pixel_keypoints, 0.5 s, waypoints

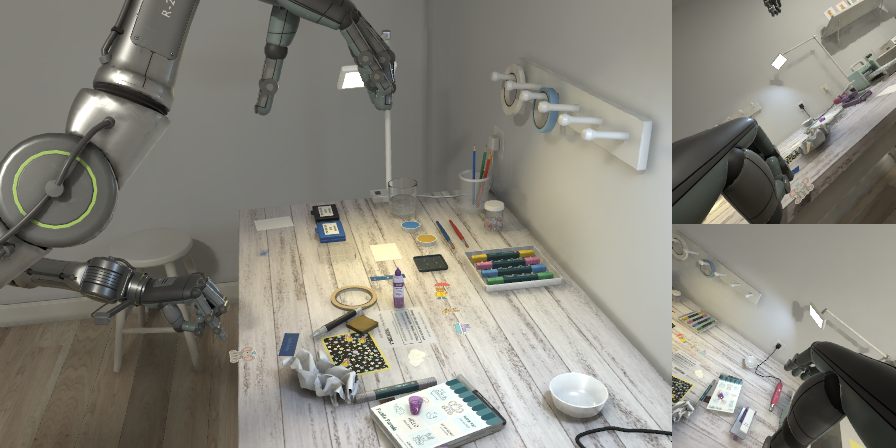R -17 -148 829, 5 91 40, 99 -9 9, 114, tips 18 -13 147, 25 124 148, 5 125 149, -15 125 145, -33 123 122. L -220 207 1337, 67 72 21, -73 57 38, 0, tips 25 -53 96, 21 -57 148, 7 -52 89, -12 -48 79, -27 -46 71. Camera 771, -5 -91 -41

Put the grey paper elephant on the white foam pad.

R479154500428318500541305500 L339595500368680511402642489t494564552i497434501m500500500r500500500l501500500
